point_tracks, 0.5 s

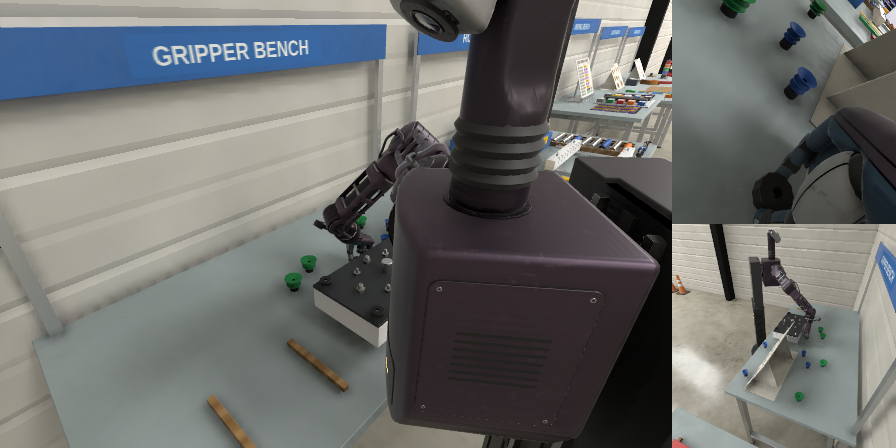R 64 103 1053, 3 88 47, 68 -36 64, 13, tips 13 20 104, 13 55 105, 6 37 54, -8 34 49, -18 33 44. Base. Camera 635, -3 -88 -47
0: (356.9, 222.0, 0.996)
1: (353.0, 260.3, 1.042)
2: (360.3, 255.5, 1.063)
3: (0.013, 0.020, 0.104)
4: (0.013, 0.055, 0.105)
5: (0.006, 0.037, 0.054)
6: (-0.008, 0.034, 0.049)
7: (-0.018, 0.033, 0.044)
base: (0.000, 0.000, 0.000)

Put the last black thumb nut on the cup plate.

0: (370.1, 192.2, 0.962)
1: (367.8, 232.5, 1.011)
2: (370.4, 229.3, 1.026)
3: (0.014, 0.032, 0.101)
4: (0.015, 0.044, 0.102)
5: (0.006, 0.037, 0.053)
6: (-0.009, 0.034, 0.048)
7: (-0.018, 0.035, 0.043)
